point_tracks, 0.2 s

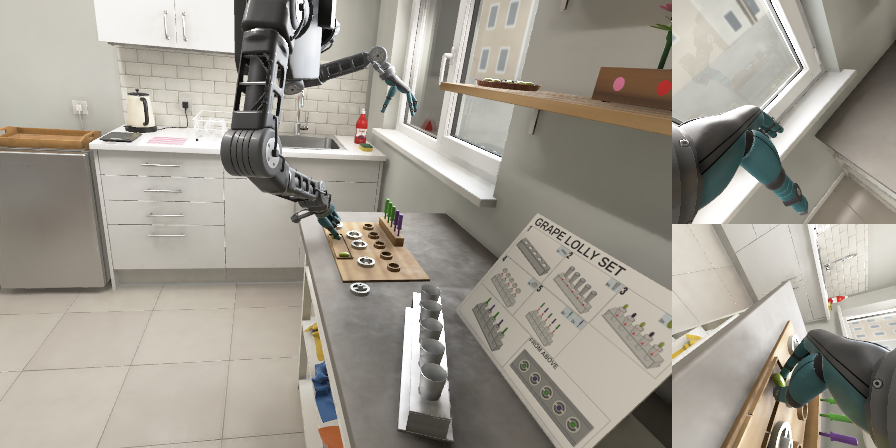R 1 34 1336, 51 76 40, -17 -37 91, 7, tips 15 31 124, 15 63 125, 6 44 73, -10 41 65. L 246 -448 1624, -8 92 37, -98 -14 12, 96, tips 15 12 123, 21 -106 124, 4 -106 125, -13 -107 122. Base. Camera 553, 8 -92 -37
0: (316.2, 204.7, 1.287)
1: (336.1, 235.0, 1.324)
2: (334.8, 231.8, 1.348)
3: (0.015, 0.031, 0.124)
4: (0.015, 0.063, 0.125)
5: (0.006, 0.044, 0.073)
6: (-0.010, 0.041, 0.065)
10: (401.4, 78.4, 1.580)
11: (382.5, 108.8, 1.631)
12: (411.7, 111.8, 1.617)
13: (0.015, 0.012, 0.123)
14: (0.021, -0.106, 0.124)
15: (0.004, -0.106, 0.125)
16: (-0.013, -0.107, 0.122)
base: (0.000, 0.000, 0.000)

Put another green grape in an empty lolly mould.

0: (316.3, 206.1, 1.289)
1: (336.2, 236.5, 1.324)
2: (334.8, 233.0, 1.350)
3: (0.015, 0.030, 0.124)
4: (0.015, 0.064, 0.125)
5: (0.006, 0.043, 0.074)
6: (-0.010, 0.040, 0.066)
10: (401.4, 78.3, 1.579)
11: (382.5, 108.7, 1.631)
12: (411.8, 111.7, 1.617)
